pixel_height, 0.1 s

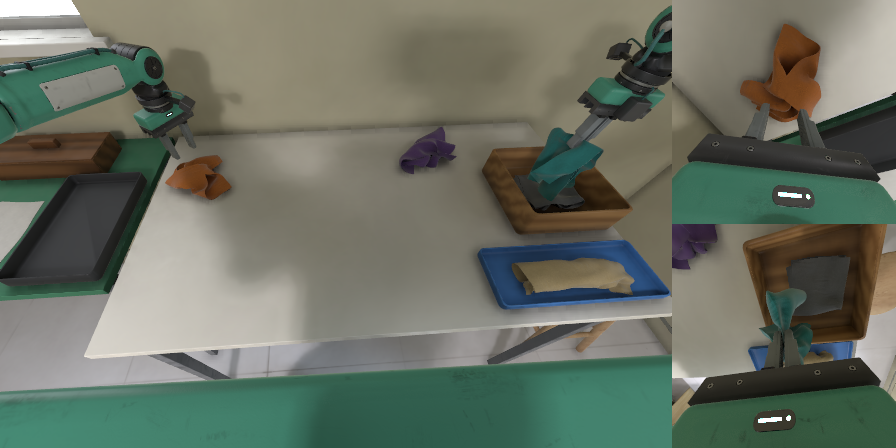R 510 369 494, -13 99 -1, 99 13 6, 4. L -400 467 597, 0 100 1, -54 1 -84, 42. Head -3 53. Camera 573, 0 80 60, 100 0 0

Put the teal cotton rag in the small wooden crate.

R570150180500500505498 L182148106500500500500
